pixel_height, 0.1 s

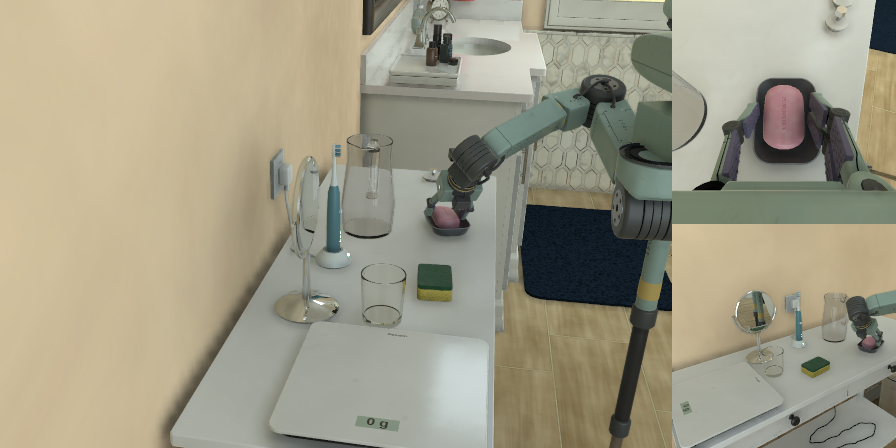R 257 656 1614, -8 72 69, 99 0 12, 62. Camera 705, 0 40 92, 100 -1 0

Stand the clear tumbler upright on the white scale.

R445208049500500500506
